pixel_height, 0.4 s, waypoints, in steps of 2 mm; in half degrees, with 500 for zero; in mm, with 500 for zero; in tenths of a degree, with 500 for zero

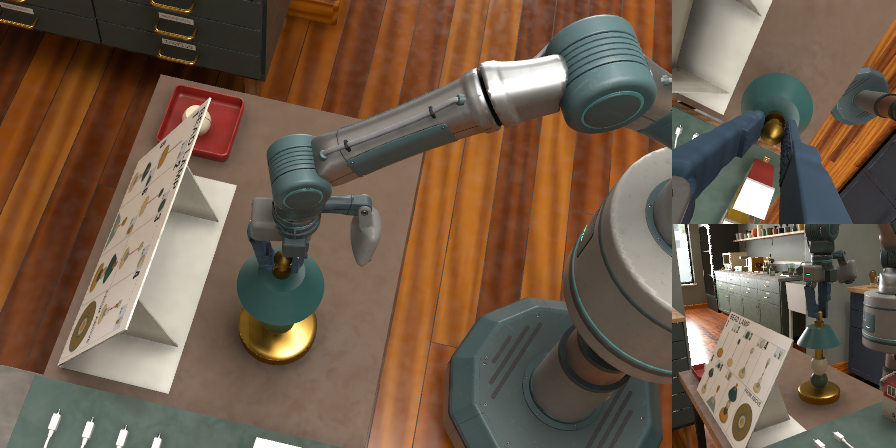R 36 1209 595, 0 100 0, 100 0 0, 26. Base. Camera 2241, 7 88 48, 100 -8 0

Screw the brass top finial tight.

R286266516500609500495
